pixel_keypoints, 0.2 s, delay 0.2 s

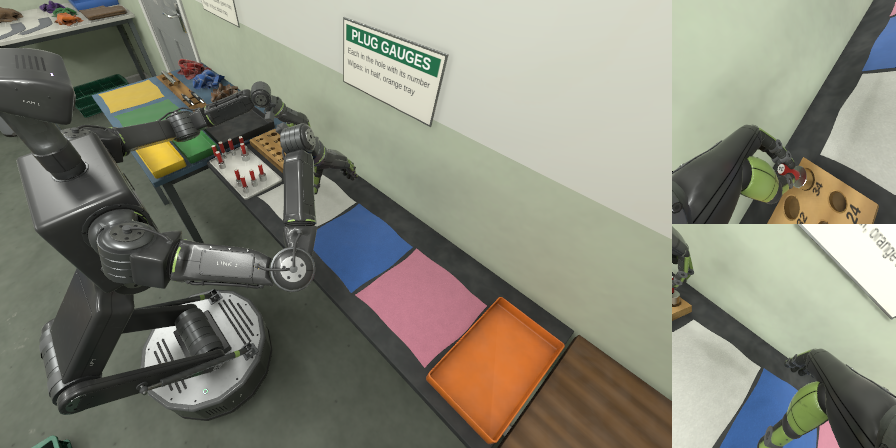R -14 -124 925, 1 66 75, 77 -49 41, 96, tips 15 -12 123, 21 106 124, 4 106 125, -13 107 122, -28 104 102. L -132 -310 1198, 6 65 76, -98 17 -7, 5, tips 15 -36 124, 24 -53 125, 7 -58 125, -11 -43 56, -22 -42 51. Base. Camera 794, -1 -66 -75

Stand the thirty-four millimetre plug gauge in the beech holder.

R493384500479449500509423500 L460335502463378502467378502t500481493i498508497m498513493r500500500l501500500
